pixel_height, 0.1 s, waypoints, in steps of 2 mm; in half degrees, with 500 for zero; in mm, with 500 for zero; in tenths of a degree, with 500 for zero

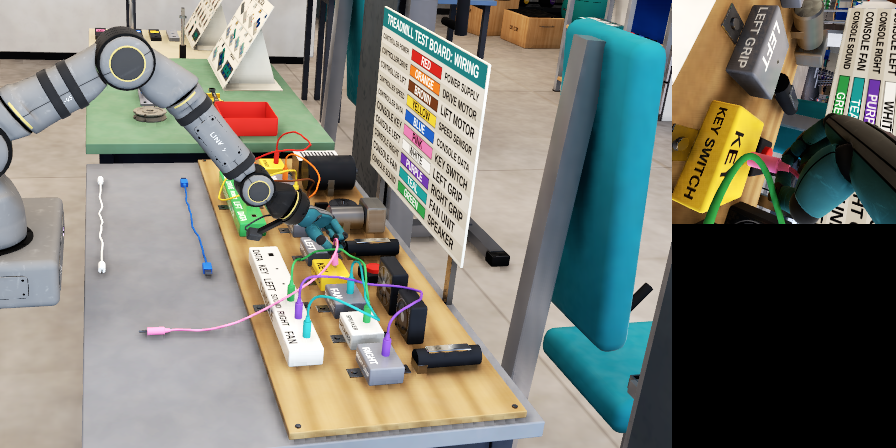R 60 669 1481, 66 68 -34, 47 -1 89, 0, tips 13 34 88, 16 43 89, 5 37 54. Base. Camera 1542, 3 38 92, 100 -7 0

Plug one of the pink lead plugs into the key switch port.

R339261427499500500500t505517488i504483488m500501499 B501499500
